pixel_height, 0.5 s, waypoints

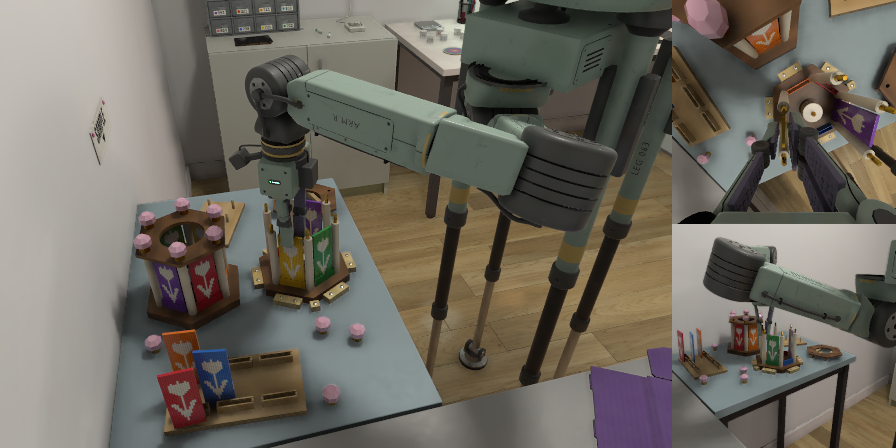R -79 487 648, -1 100 0, 27 0 96, 13. Base. Camera 617, 0 59 81, 100 1 0

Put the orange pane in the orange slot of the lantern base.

R253223194500484500505 B500500500
